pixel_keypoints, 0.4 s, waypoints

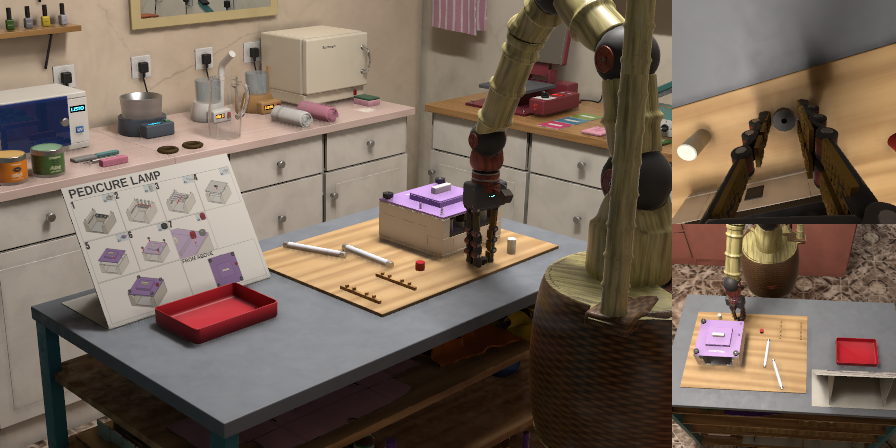R 339 72 2365, 0 95 32, -87 16 -47, 32. Base. Camera 844, 0 -95 -31

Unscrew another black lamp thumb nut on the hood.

R646400492656474488632475495
